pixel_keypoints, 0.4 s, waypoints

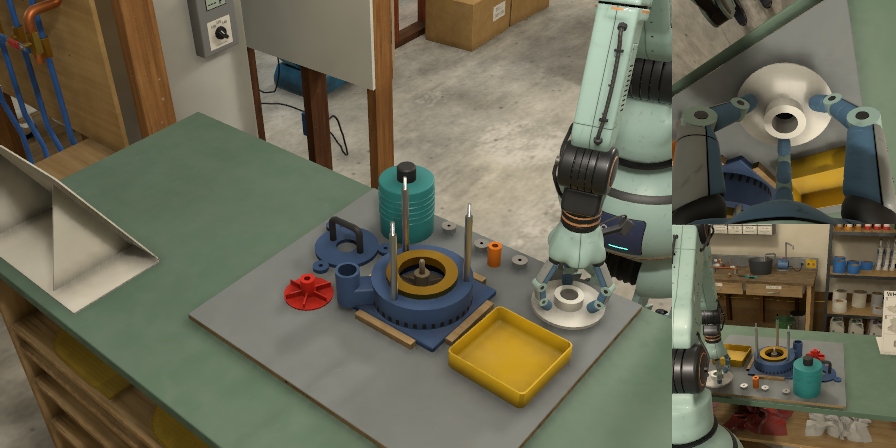R 389 119 1346, 6 81 58, -16 58 -80, 66, tips 0 -42 147, 34 20 146, -36 21 146. Camera 1802, -6 -81 -58

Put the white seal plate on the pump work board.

R739520500730589492731623509t500515497i484490496m517490496
